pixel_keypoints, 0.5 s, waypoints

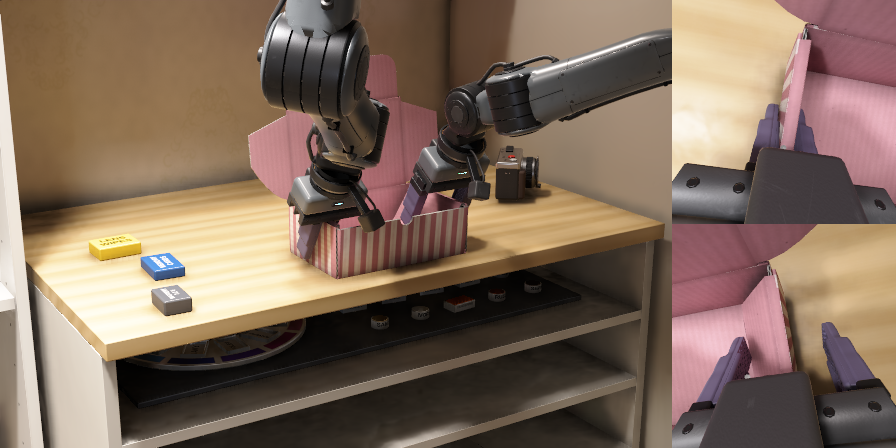R 146 -15 1694, -23 70 67, 88 -15 46, 74. L -34 31 1599, -23 70 68, 87 -15 46, 13. Base. Camera 527, -1 -96 -29

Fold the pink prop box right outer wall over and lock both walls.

R621409503584499510609493497 L495442500483531498470534502 B500500500
